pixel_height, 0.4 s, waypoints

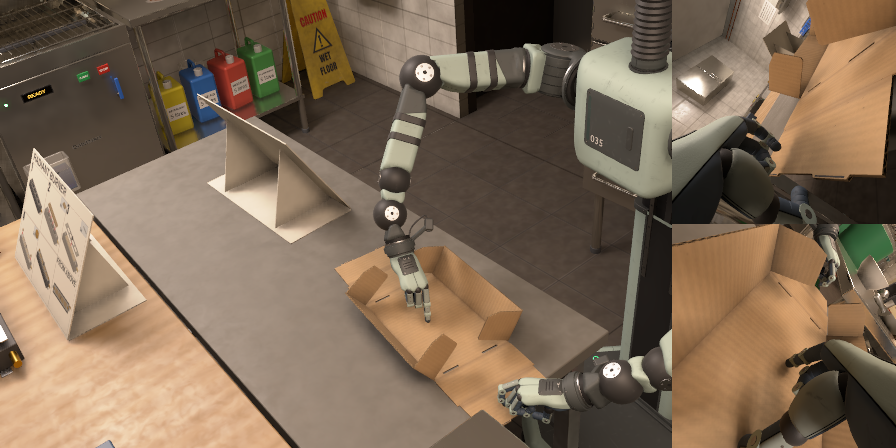R 25 1079 1201, -1 100 0, 29 1 -96, 57, tips 13 -8 103, 13 88 104, 6 36 62, -8 34 55. L 175 1088 900, -40 91 12, 88 42 -24, 29, tips 13 -11 91, 13 -68 91, 5 -37 63, -9 -34 55. Base. Camera 1090, -8 58 81, 99 14 0

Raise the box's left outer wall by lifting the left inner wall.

R418306000504501500485t501502500i500487503m500500500r500500501 L516413000500500501500t500500500i500500500m500500500r500500500 B500500500
